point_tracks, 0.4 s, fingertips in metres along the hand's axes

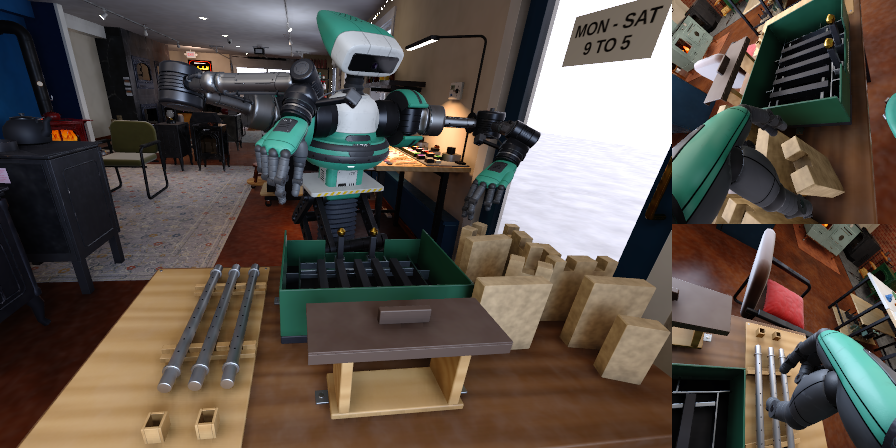R -88 -58 574, -4 93 38, -36 34 -87, 20, tips 15 23 124, 15 71 126, 7 43 74, -10 40 66, -22 39 59. L 383 -37 829, -6 92 40, 78 -21 59, 91, tips 15 6 124, 24 -99 125, 6 -100 125, -10 -40 66, -21 -39 59. Base. Camera 455, 4 -92 -38
0: (287.0, 124.8, 0.529)
1: (293.0, 189.5, 0.592)
2: (282.4, 194.8, 0.557)
3 thumb: (0.015, 0.023, 0.124)
4 index: (0.015, 0.071, 0.126)
5 middle: (0.007, 0.043, 0.074)
6 ring: (-0.010, 0.040, 0.066)
7 little: (-0.022, 0.039, 0.059)
10: (489.0, 164.9, 0.781)
11: (487.4, 205.6, 0.862)
12: (466.6, 213.0, 0.796)
13 thumb: (0.015, 0.006, 0.124)
14 index: (0.024, -0.099, 0.125)
15 middle: (0.006, -0.100, 0.125)
16 ring: (-0.010, -0.040, 0.066)
17 little: (-0.021, -0.039, 0.059)
base: (0.000, 0.000, 0.000)

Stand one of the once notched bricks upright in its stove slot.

0: (287.2, 124.9, 0.529)
1: (293.2, 189.6, 0.592)
2: (282.6, 195.0, 0.557)
4 index: (0.015, 0.072, 0.125)
5 middle: (0.007, 0.044, 0.074)
6 ring: (-0.010, 0.040, 0.065)
10: (487.9, 167.5, 0.783)
11: (486.9, 208.0, 0.863)
12: (466.1, 215.6, 0.797)
17 little: (-0.021, -0.038, 0.060)
